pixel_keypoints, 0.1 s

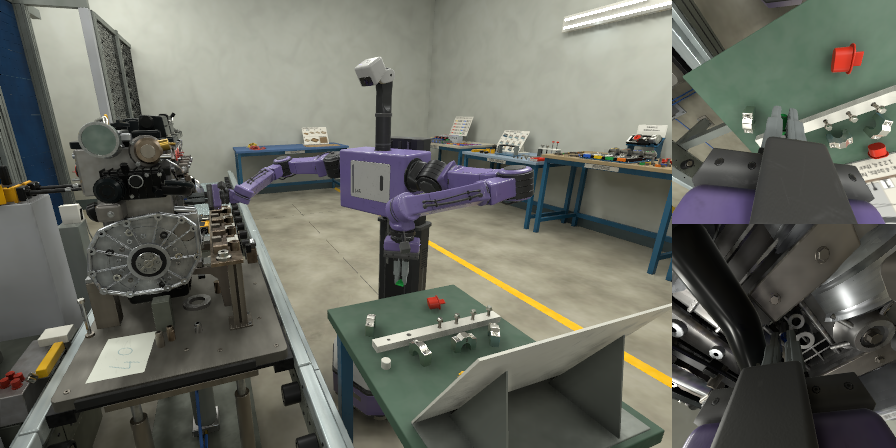R -582 -97 1388, -95 11 -31, 18 97 -19, 9. L 187 158 1017, 3 95 30, 96 6 -28, 10. Base. Camera 587, -2 -95 -30

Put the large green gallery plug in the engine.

R393457506361453506362468504 L561513487563574487556571489 B500500500
